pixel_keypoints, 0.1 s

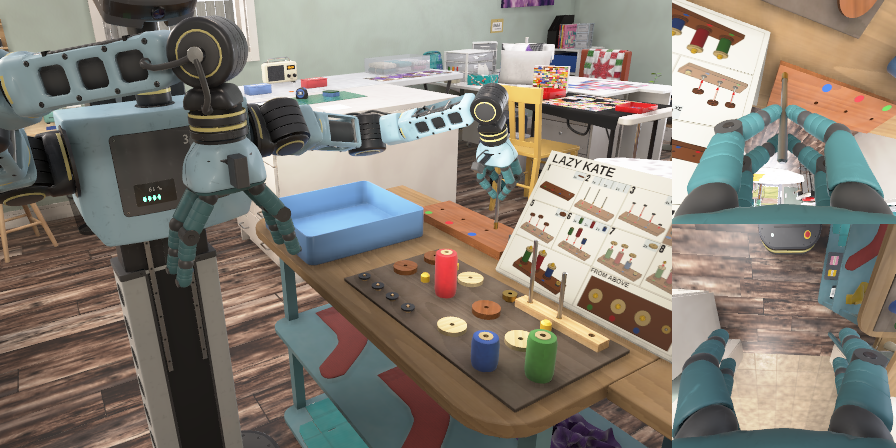R -116 33 614, 4 93 38, 85 -23 48, 112, tips 19 -66 131, 19 66 131, -19 66 131, -19 -66 131. L 383 -80 1240, 29 77 57, -71 -22 67, 2, tips 19 9 131, 19 -9 131, -19 -5 130, -19 5 130. Base. Camera 1408, -5 -93 -37

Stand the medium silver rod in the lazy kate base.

R386388500342565500450520500 L645379552645440550652442556t500485493i500522488m500519489r500481489 B500500500
